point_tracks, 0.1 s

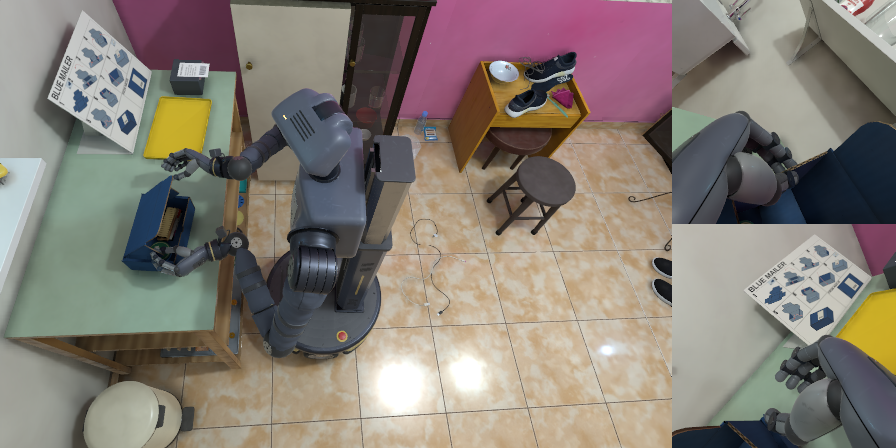R -513 -161 1205, -87 50 -2, -48 -82 33, 31, tips 15 23 124, 22 70 126, 4 70 125, -13 70 121, -28 72 110. L -508 84 1107, -96 -29 1, 26 -84 48, 0, tips 16 -39 124, 21 -52 124, 4 -53 125, -12 -51 121, -28 -51 109. Base. Camera 1184, 8 -47 -88
0: (202.5, 151.4, 1.207)
1: (171.2, 177.1, 1.196)
2: (165.6, 164.2, 1.213)
3: (0.015, 0.023, 0.124)
4: (0.022, 0.070, 0.126)
5: (0.004, 0.070, 0.125)
6: (-0.013, 0.070, 0.121)
7: (-0.028, 0.072, 0.110)
10: (195.8, 265.2, 1.106)
11: (156.9, 249.8, 1.111)
12: (153.5, 256.0, 1.102)
13: (0.016, -0.039, 0.124)
14: (0.021, -0.052, 0.124)
15: (0.004, -0.053, 0.125)
16: (-0.012, -0.051, 0.121)
17: (-0.028, -0.051, 0.109)
base: (0.000, 0.000, 0.000)

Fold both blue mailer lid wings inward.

0: (190.3, 144.7, 1.194)
1: (163.9, 175.4, 1.193)
2: (155.0, 161.6, 1.204)
3: (0.015, 0.021, 0.124)
4: (0.021, 0.073, 0.126)
5: (0.004, 0.073, 0.125)
6: (-0.013, 0.073, 0.121)
7: (-0.028, 0.075, 0.110)
10: (195.6, 265.5, 1.106)
11: (156.8, 250.1, 1.112)
12: (153.4, 256.3, 1.102)
13: (0.018, -0.068, 0.110)
14: (0.020, -0.042, 0.120)
15: (0.004, -0.049, 0.123)
16: (-0.012, -0.047, 0.120)
17: (-0.027, -0.051, 0.109)
